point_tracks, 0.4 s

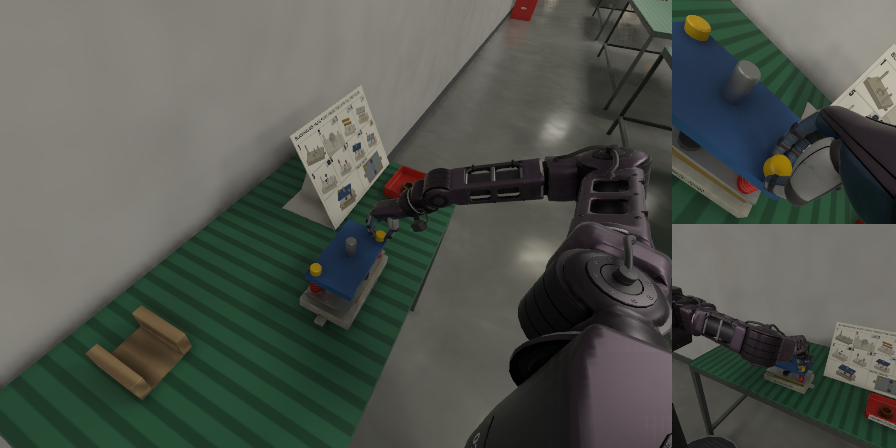R 107 27 801, -6 72 69, -87 -37 32, 17, tips 13 23 104, 19 52 105, 5 53 105, -8 36 47, -18 35 43. Base. Camera 1493, 5 -72 -69
0: (387.2, 195.7, 0.718)
1: (386.0, 236.9, 0.795)
2: (372.2, 231.1, 0.807)
3: (0.013, 0.023, 0.104)
4: (0.019, 0.052, 0.105)
5: (0.005, 0.053, 0.105)
6: (-0.008, 0.036, 0.047)
7: (-0.018, 0.035, 0.043)
base: (0.000, 0.000, 0.000)

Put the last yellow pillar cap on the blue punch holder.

0: (387.2, 193.9, 0.716)
1: (383.7, 234.4, 0.795)
2: (375.0, 230.8, 0.802)
3: (0.013, 0.031, 0.102)
4: (0.020, 0.050, 0.104)
5: (0.005, 0.050, 0.104)
7: (-0.018, 0.034, 0.044)
